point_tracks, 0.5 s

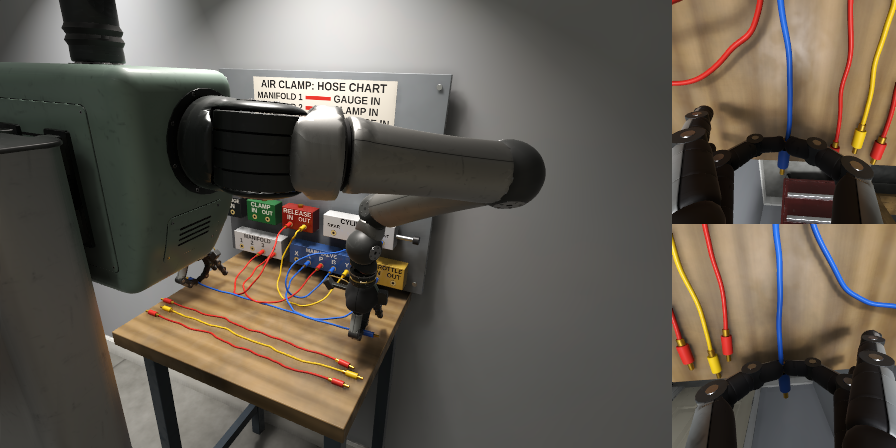R 59 258 873, 0 91 42, 38 -39 84, 0, tips 0 -10 128, 23 89 140, 0 7 130, -23 85 143. L -400 172 1065, -1 91 42, -48 37 -79, 0, tips 0 11 128, 23 -84 143, 0 -7 130, -23 -87 141. Base. Camera 604, 3 -93 -37
0: (361.4, 289.9, 0.822)
1: (358.5, 334.5, 0.864)
2: (361.2, 329.2, 0.881)
3: (0.000, -0.010, 0.128)
4: (0.023, 0.089, 0.140)
5: (0.000, 0.007, 0.130)
6: (-0.023, 0.085, 0.143)
10: (190.5, 245.9, 1.014)
11: (194.2, 284.0, 1.057)
12: (199.6, 280.6, 1.073)
13: (0.000, 0.011, 0.128)
14: (0.023, -0.084, 0.143)
15: (0.000, -0.007, 0.130)
16: (-0.023, -0.087, 0.141)
base: (0.000, 0.000, 0.000)

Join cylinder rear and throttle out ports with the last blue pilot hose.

0: (350.6, 278.8, 0.741)
1: (349.4, 326.2, 0.791)
2: (348.5, 319.5, 0.808)
3: (0.000, 0.006, 0.118)
4: (0.023, 0.088, 0.141)
5: (0.000, -0.018, 0.111)
6: (-0.023, 0.087, 0.140)
10: (171.1, 239.8, 0.924)
11: (177.5, 280.7, 0.971)
12: (185.1, 277.9, 0.982)
13: (0.000, 0.004, 0.124)
14: (0.023, -0.085, 0.142)
15: (0.000, 0.006, 0.123)
16: (-0.023, -0.088, 0.140)
